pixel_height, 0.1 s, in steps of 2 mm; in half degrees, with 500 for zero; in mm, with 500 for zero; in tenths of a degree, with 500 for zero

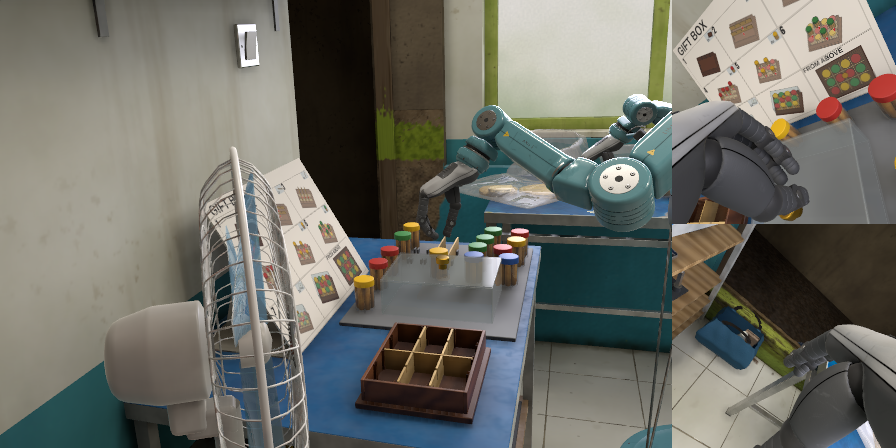R 680 431 1720, 5 100 -2, -91 6 41, 96, tips 15 -12 123, 21 106 124, 4 106 125. L 180 377 1219, -1 100 -3, 98 2 17, 13, tips 15 -33 125, 21 -61 125, 4 -61 125. Base. Camera 1300, -2 28 96, 100 6 0

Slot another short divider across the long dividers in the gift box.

R596185434500500500500 L437223460501519499501t500500500i500500500m500500500 B500500500
